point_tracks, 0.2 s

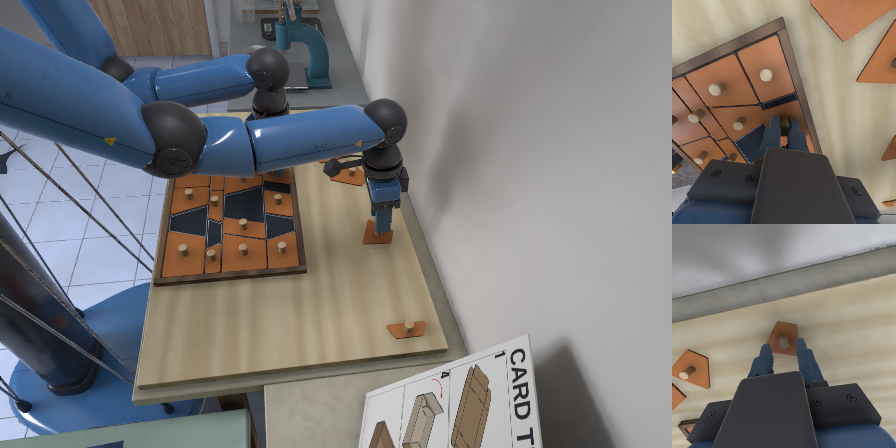R 88 -11 843, 6 66 75, 13 74 -66, 35. L -130 -120 918, -5 67 74, 93 31 -21, 14. Base. Camera 682, 6 -67 -74
0: (381.3, 171.7, 0.752)
1: (377.3, 207.3, 0.861)
2: (382.8, 227.9, 0.824)
10: (271.1, 119.2, 0.829)
11: (281.6, 169.0, 0.914)
12: (267.3, 164.5, 0.922)
base: (0.000, 0.000, 0.000)

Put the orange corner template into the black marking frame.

0: (380.2, 176.6, 0.762)
1: (376.3, 211.2, 0.871)
2: (381.9, 231.7, 0.834)
10: (271.0, 124.4, 0.838)
11: (278.3, 172.3, 0.925)
12: (270.1, 169.6, 0.930)
